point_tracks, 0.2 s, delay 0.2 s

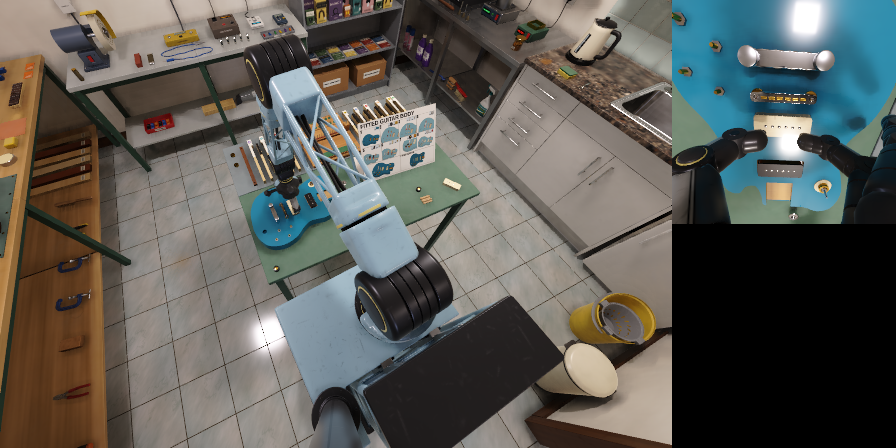R -205 -98 1241, 0 49 87, -45 -78 44, 35, tips 0 -32 157, 30 123 158, 0 26 159, -30 123 158. Camera 1112, 0 -49 -87
0: (287.0, 186.3, 1.136)
1: (293.3, 206.4, 1.229)
2: (288.8, 197.6, 1.253)
3: (0.000, -0.032, 0.157)
4: (0.030, 0.123, 0.158)
5: (0.000, 0.026, 0.159)
6: (-0.030, 0.123, 0.158)

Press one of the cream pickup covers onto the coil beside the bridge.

0: (287.1, 186.9, 1.140)
1: (293.5, 207.3, 1.231)
2: (288.7, 197.7, 1.257)
3: (0.000, -0.032, 0.158)
4: (0.030, 0.124, 0.156)
5: (0.000, 0.031, 0.160)
6: (-0.030, 0.124, 0.157)
